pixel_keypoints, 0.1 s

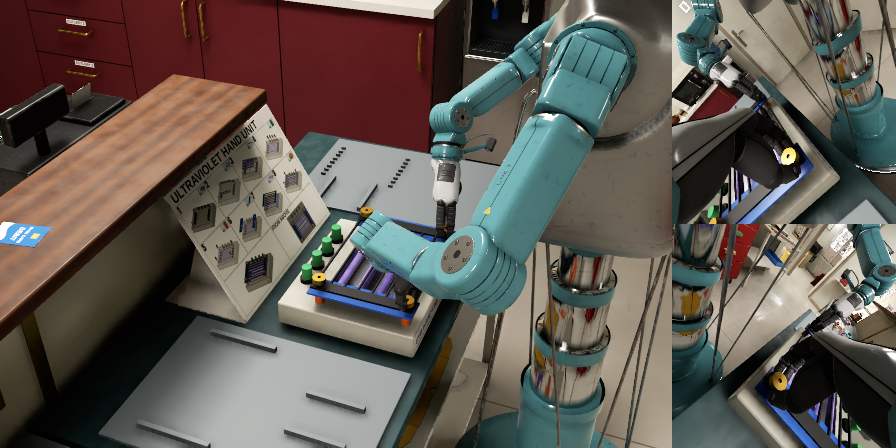R 228 5 1688, 2 83 56, -24 55 -80, 25, tips 14 27 124, 24 67 125, 6 66 125. L 129 137 1494, 1 84 55, -44 50 -75, 23, tips 17 -29 123, 23 -67 125, 6 -67 125. Base. Camera 1070, -2 -83 -56

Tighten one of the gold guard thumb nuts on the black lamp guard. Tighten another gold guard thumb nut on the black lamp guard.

R612427500606495498611509501t500501500i500500500m500500500 L572529499571618501569600500t500499500i500501500m500502500 B500500500
